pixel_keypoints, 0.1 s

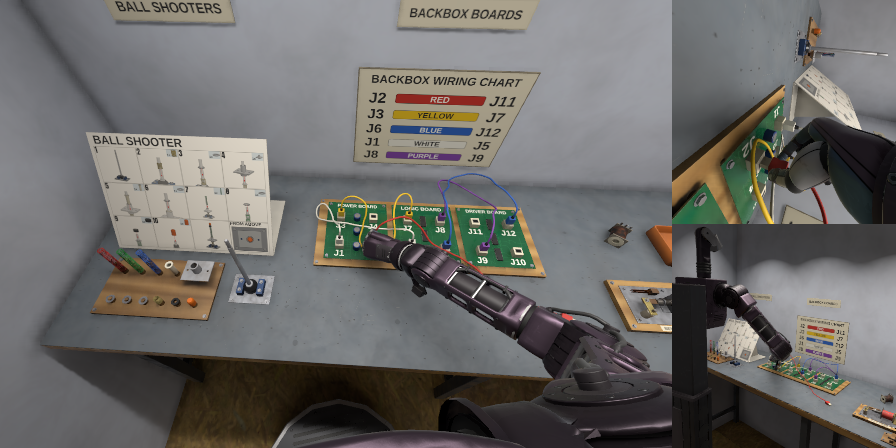R 97 42 768, 4 -31 95, -100 -3 4, 4, tips 14 28 105, 13 51 105, 6 38 53, -9 36 47, -18 35 43. Base. Camera 1525, 0 -59 -81

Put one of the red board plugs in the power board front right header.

R542554503540524503534524503t502522491i504480491m500500500r500499500l501499501 B500500500
